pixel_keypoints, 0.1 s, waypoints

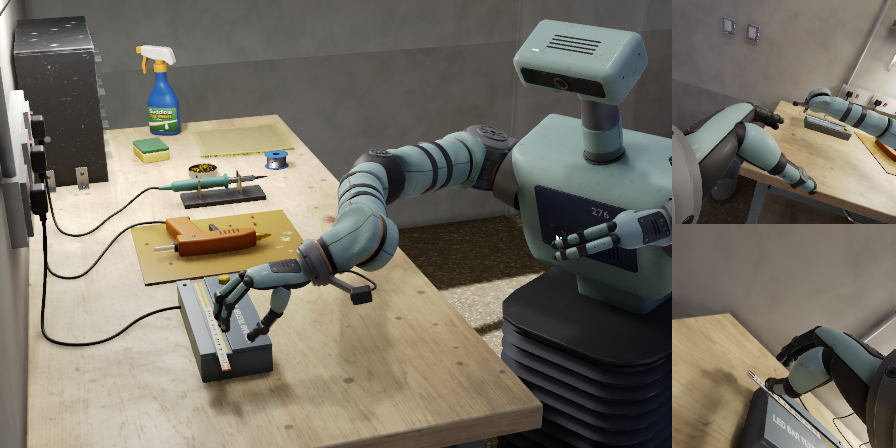R -125 136 1204, -49 85 19, -82 -38 -42, 27, tips 13 19 104, 18 59 105, 4 60 105. L 320 21 1223, -68 22 70, 67 -20 72, 81, tips 13 10 103, 18 -89 104, 3 -89 105. Camera 1551, -1 -93 -38

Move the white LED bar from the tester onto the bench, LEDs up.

R447536501420663502386644500t500498500i500502500m500500500 L823491501757510501721534501
